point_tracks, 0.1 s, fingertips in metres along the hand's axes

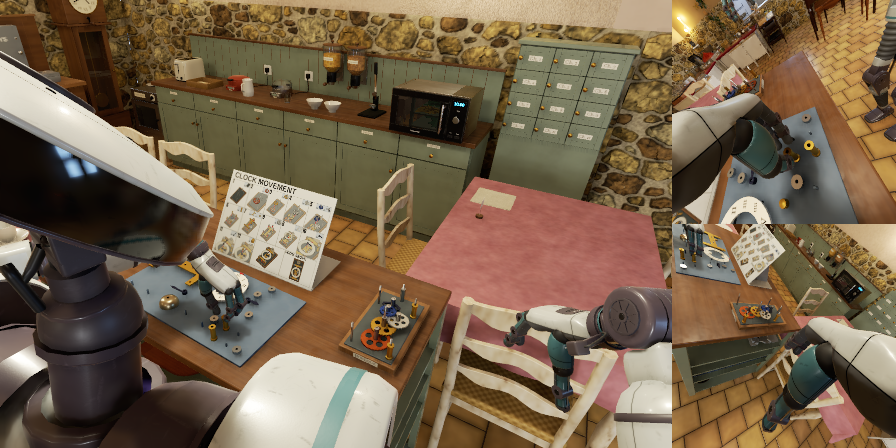R 364 261 744, -3 87 50, -21 -49 84, 119, tips 21 -14 152, 30 130 154, 6 130 155. L -303 234 1098, -4 86 51, -94 -20 26, 19, tips 21 -38 153, 34 -77 155, 9 -77 155. Base. Camera 837, 3 -86 -50
0: (555.1, 316.7, 0.684)
1: (561.1, 399.2, 0.685)
2: (513.1, 338.4, 0.802)
3 thumb: (0.021, -0.014, 0.152)
4 index: (0.030, 0.130, 0.154)
5 middle: (0.006, 0.130, 0.155)
10: (217.3, 274.5, 1.037)
11: (215.8, 308.3, 1.103)
12: (228.4, 312.0, 1.093)
13 thumb: (0.021, -0.038, 0.153)
14 index: (0.034, -0.077, 0.155)
15 middle: (0.009, -0.077, 0.155)
base: (0.000, 0.000, 0.000)

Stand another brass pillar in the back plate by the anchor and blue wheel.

0: (555.1, 316.7, 0.684)
1: (561.1, 399.1, 0.685)
2: (513.2, 338.4, 0.802)
10: (217.7, 277.5, 1.041)
11: (216.1, 310.7, 1.107)
12: (228.7, 314.5, 1.097)
